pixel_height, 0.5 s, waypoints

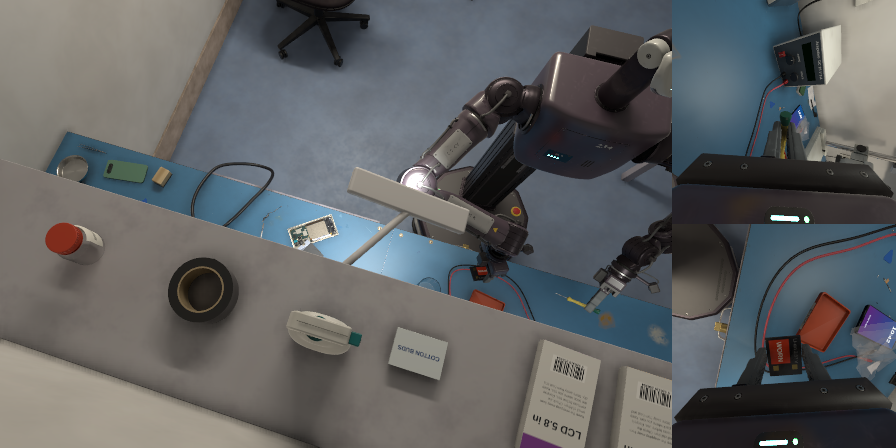R 475 1371 250, -1 97 -25, 13 -25 -96, 50. L 747 1290 129, -46 57 -68, -50 -80 -33, 8. Base. Camera 1459, 0 96 28, 100 0 0

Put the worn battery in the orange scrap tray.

R491280097500585477498 L589306169500500500492 B500500500
